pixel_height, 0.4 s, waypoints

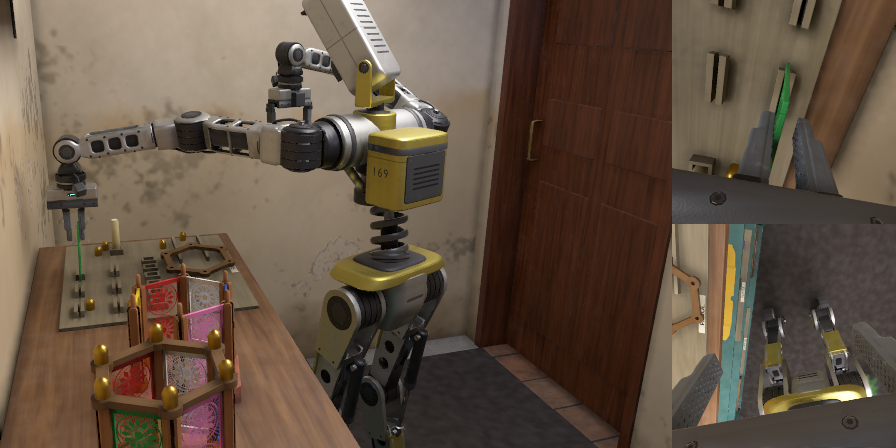R -117 302 1768, 0 100 0, 72 0 69, 110. L -609 516 1494, 0 100 0, -94 0 -34, 17. Base. Camera 633, 1 30 95, 100 -3 0

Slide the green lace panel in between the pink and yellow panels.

L075234117500500500492 B500500500
